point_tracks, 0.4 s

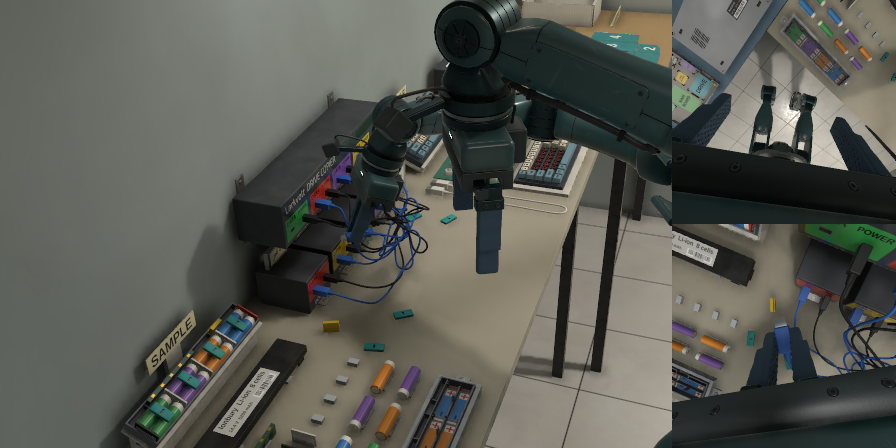R 33 13 1387, -30 85 44, -19 -50 84, 15. L 140 4 836, 7 85 52, -6 -52 85, 110. Base. Camera 915, -7 -85 -52
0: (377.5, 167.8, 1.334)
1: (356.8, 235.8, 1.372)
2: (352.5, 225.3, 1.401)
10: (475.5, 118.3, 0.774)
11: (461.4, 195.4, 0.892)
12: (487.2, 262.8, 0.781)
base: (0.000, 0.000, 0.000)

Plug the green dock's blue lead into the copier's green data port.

0: (344.8, 166.6, 1.329)
1: (321.7, 225.8, 1.391)
2: (325.3, 219.8, 1.407)
10: (475.5, 118.5, 0.774)
11: (461.5, 195.5, 0.892)
12: (487.3, 263.0, 0.781)
